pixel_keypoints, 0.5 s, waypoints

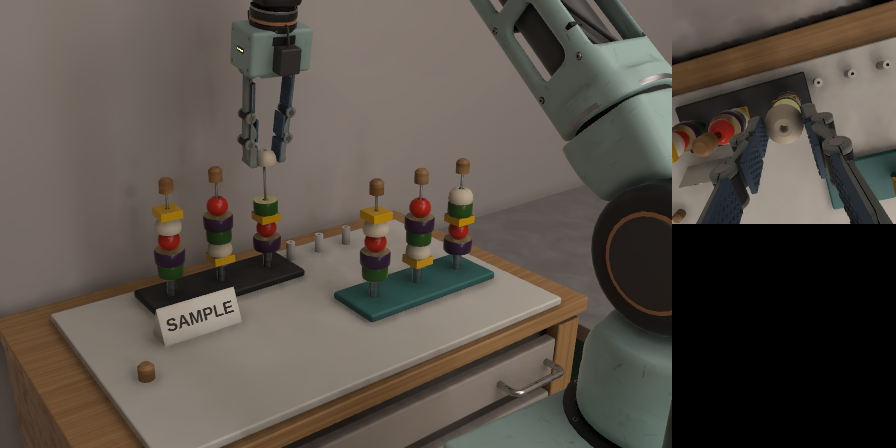R -103 -109 1085, -11 86 50, 81 -22 54, 35. Base. Camera 517, 0 -93 -37

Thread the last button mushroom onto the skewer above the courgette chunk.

R433268500408392497447381503 B500500500
